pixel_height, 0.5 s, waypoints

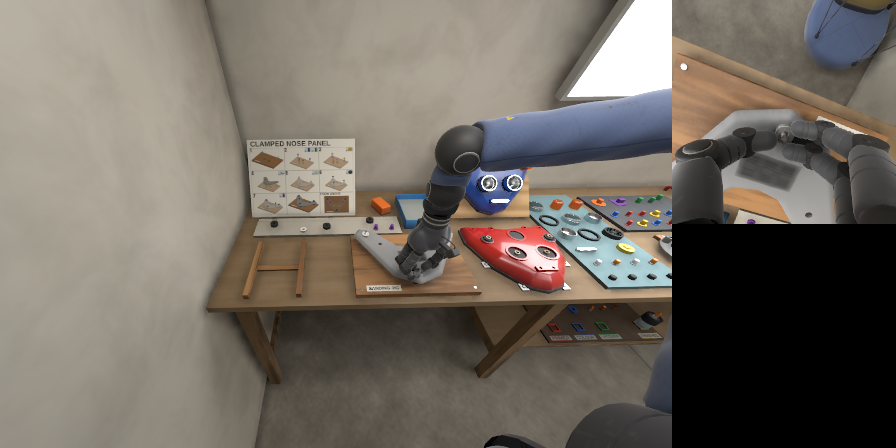R 233 535 440, 0 100 -1, -94 0 -33, 9, tips 0 -19 158, 15 17 161, -15 9 161. Base. Camera 600, 0 64 77, 100 0 0

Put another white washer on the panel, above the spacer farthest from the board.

R418269065500500500503t500498500i500502500m500501500 B500500500
